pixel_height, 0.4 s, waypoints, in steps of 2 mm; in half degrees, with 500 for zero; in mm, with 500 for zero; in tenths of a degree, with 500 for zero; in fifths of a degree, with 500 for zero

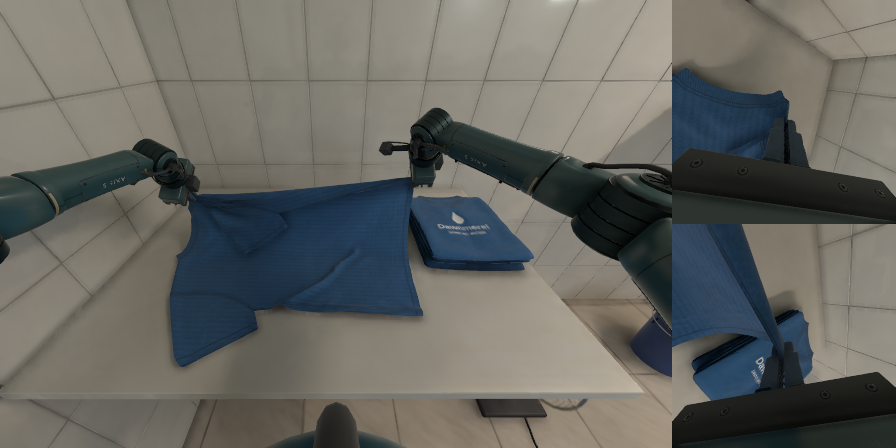R 217 291 600, 16 80 58, 3 -59 80, 4. L -416 342 606, -21 77 60, 4 -61 79, 3. Base. Head 0 36. Camera 1302, 0 59 81, 100 0 0

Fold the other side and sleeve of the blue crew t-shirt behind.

R415180505500500500498 L190195480500500500498 B501500500 E501500
